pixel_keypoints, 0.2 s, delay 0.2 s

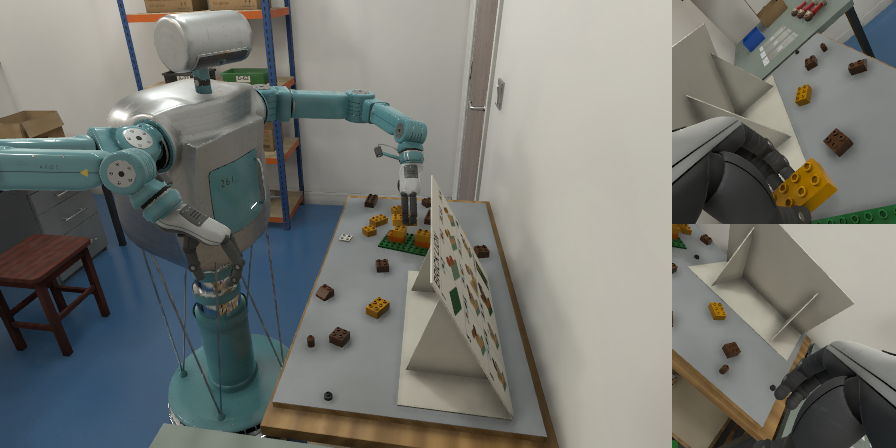R -210 89 778, 3 89 46, 98 6 -18, 43, tips 15 18 125, 21 76 125, 4 76 125. L 185 -20 1170, 4 89 46, 3 -46 89, 26, tips 15 -27 124, 21 -67 125, 4 -68 125. Base. Camera 659, -4 -88 -47

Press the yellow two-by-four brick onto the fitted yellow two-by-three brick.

R368482500i500500500m500500500 L588428526587487517585494531t503477493i500516494m501506497 B500500500
